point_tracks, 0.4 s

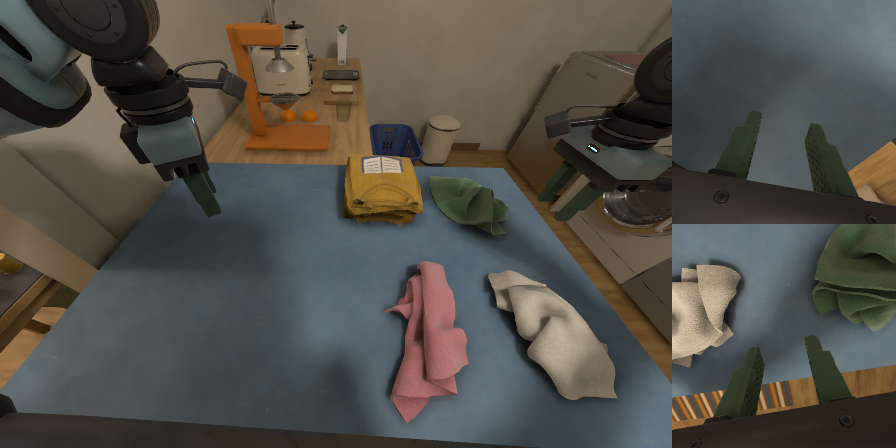R 383 -34 400, 0 67 74, -1 -74 67, 38. L -188 -40 341, 0 67 75, 46 66 -59, 40. Base. Head 3 48. Camera 1224, 0 -67 -74
0: (618.1, 138.3, 0.311)
1: (566.3, 215.4, 0.381)
2: (544.5, 192.5, 0.420)
10: (162.1, 112.9, 0.251)
11: (210.7, 208.5, 0.323)
12: (205.2, 184.3, 0.359)
base: (0.000, 0.000, 0.000)
head: (0.052, 0.838)

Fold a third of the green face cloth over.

0: (598.1, 144.9, 0.339)
1: (556.6, 214.8, 0.410)
2: (530.7, 195.2, 0.445)
10: (162.0, 113.0, 0.251)
11: (210.7, 208.6, 0.323)
12: (205.2, 184.4, 0.359)
